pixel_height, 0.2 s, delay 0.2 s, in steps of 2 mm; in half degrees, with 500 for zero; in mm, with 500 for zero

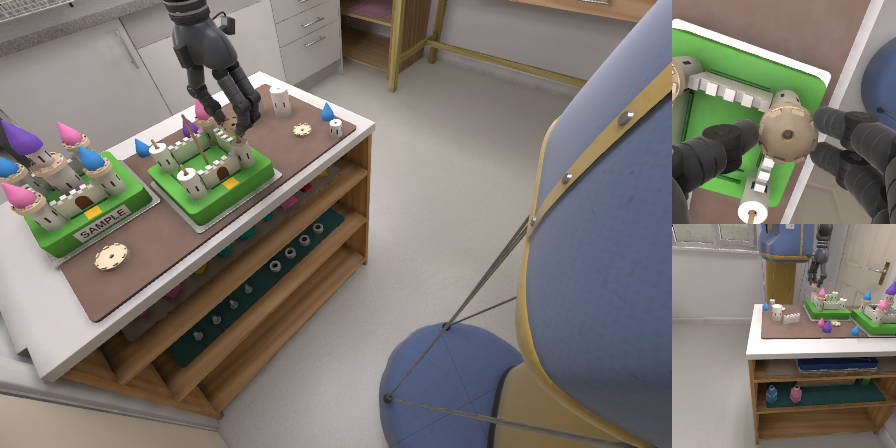R -234 336 537, -1 100 1, 88 1 -47, 39, tips 0 -30 176, 15 31 178, -15 32 178. Camera 1305, -5 79 61, 100 6 0

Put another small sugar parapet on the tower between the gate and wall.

R230119483499500500485t500509498i500493498m500492498
